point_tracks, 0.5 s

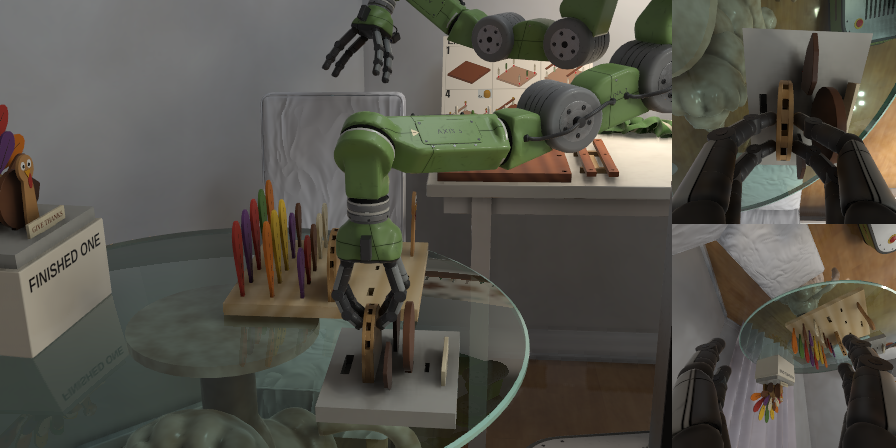R 44 -340 1986, -35 93 -12, 73 19 -65, 126, tips 18 -74 147, 18 74 147, -18 74 147, -18 -74 147. L 51 132 1299, 4 94 33, 99 1 -14, 15, tips 18 16 146, 18 -15 146, -18 -16 146, -18 16 146. Base. Camera 651, -3 -95 -32
0: (373.8, 21.2, 2.001)
1: (331.0, 67.2, 2.034)
2: (380.2, 72.6, 1.939)
3: (0.018, -0.074, 0.147)
4: (0.018, 0.074, 0.147)
5: (-0.018, 0.074, 0.147)
6: (-0.018, -0.074, 0.147)
10: (368.1, 236.0, 1.260)
11: (382.2, 313.9, 1.297)
12: (358.1, 313.3, 1.302)
13: (0.018, 0.016, 0.146)
14: (0.018, -0.015, 0.146)
15: (-0.018, -0.016, 0.146)
16: (-0.018, 0.016, 0.146)
base: (0.000, 0.000, 0.000)

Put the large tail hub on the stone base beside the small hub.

0: (373.7, 21.2, 2.001)
1: (330.9, 67.2, 2.034)
2: (380.1, 72.6, 1.938)
10: (367.8, 228.1, 1.256)
11: (386.3, 306.7, 1.292)
12: (353.4, 305.8, 1.299)
13: (0.018, 0.022, 0.146)
14: (0.018, -0.022, 0.147)
15: (-0.018, -0.022, 0.146)
16: (-0.018, 0.022, 0.146)
